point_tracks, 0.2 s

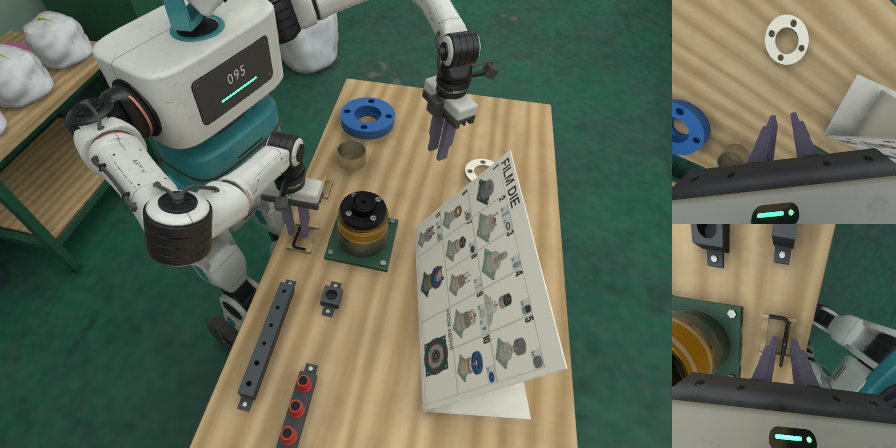R -91 15 1012, 3 61 79, -97 -18 18, 26. L 246 -179 1011, 2 61 79, 43 71 -56, 26. Base. Camera 824, -3 -61 -79
0: (291.8, 196.3, 0.917)
1: (306.4, 231.0, 1.008)
2: (288.4, 227.5, 1.016)
10: (446.0, 107.8, 0.916)
11: (442.3, 154.9, 0.998)
12: (431.5, 143.2, 1.024)
base: (0.000, 0.000, 0.000)

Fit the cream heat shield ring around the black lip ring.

0: (289.8, 189.8, 0.896)
1: (304.9, 225.8, 0.987)
2: (286.6, 222.3, 0.995)
10: (457.5, 109.4, 0.927)
11: (457.3, 161.2, 0.998)
12: (437.8, 139.3, 1.047)
